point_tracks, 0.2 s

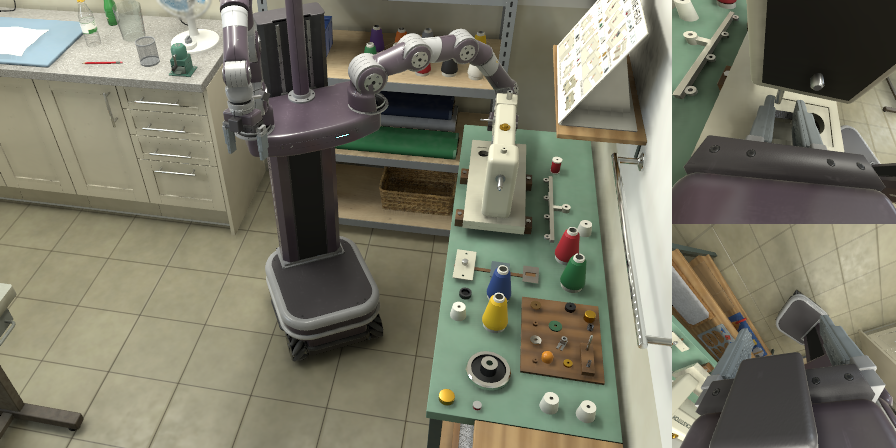R -243 -201 1856, 5 83 56, -89 -22 40, 94. L 543 -249 2236, -19 93 -31, -98 -15 15, 27. Base. Camera 1418, -4 -74 -67
0: (241.1, 110.1, 1.789)
1: (264.3, 153.8, 1.833)
2: (229.7, 146.6, 1.879)
10: (502.6, 116.0, 2.273)
11: (491.5, 147.0, 2.240)
12: (505.7, 148.8, 2.232)
base: (0.000, 0.000, 0.000)

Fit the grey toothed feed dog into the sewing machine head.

0: (241.0, 110.2, 1.789)
1: (264.2, 153.8, 1.833)
2: (229.6, 146.6, 1.879)
10: (501.4, 116.2, 2.274)
11: (495.0, 147.9, 2.238)
12: (501.2, 148.5, 2.235)
